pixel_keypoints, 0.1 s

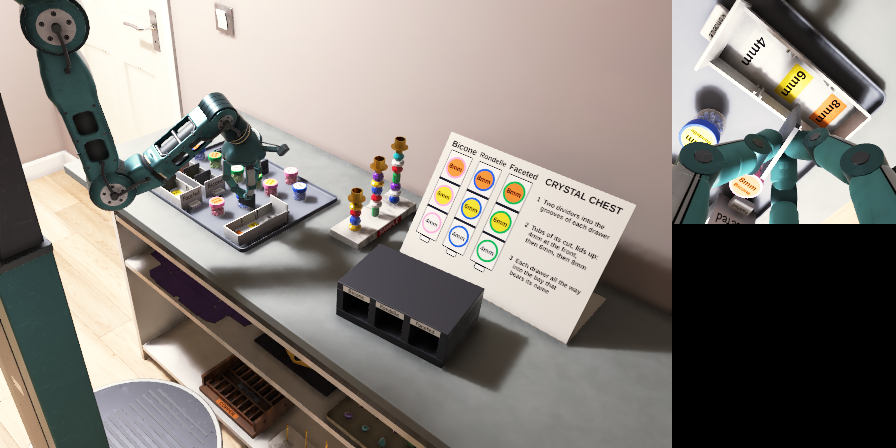R -214 -76 1456, -4 82 58, -56 46 -69, 1, tips 0 -10 153, 7 4 152, -7 4 152. Base. Camera 1728, 3 -82 -57

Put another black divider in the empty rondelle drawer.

R406398488412464487407468491t500514493i492489493m509491494 B500500500
